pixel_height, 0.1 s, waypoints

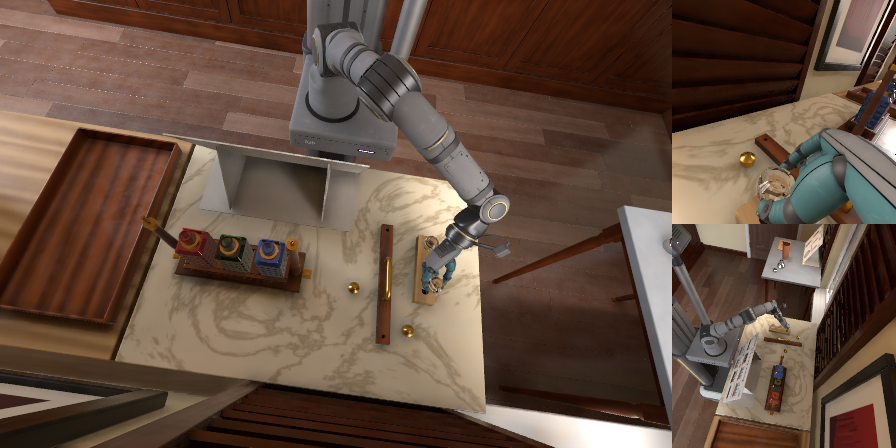R 288 707 154, 15 85 -51, -96 0 -29, 19, tips 13 17 104, 13 60 105, 5 37 55. Base. Camera 802, 7 92 39, 100 -8 0

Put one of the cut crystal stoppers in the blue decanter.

R441279136500501500485t501516496i501484496m500500500 B501500500
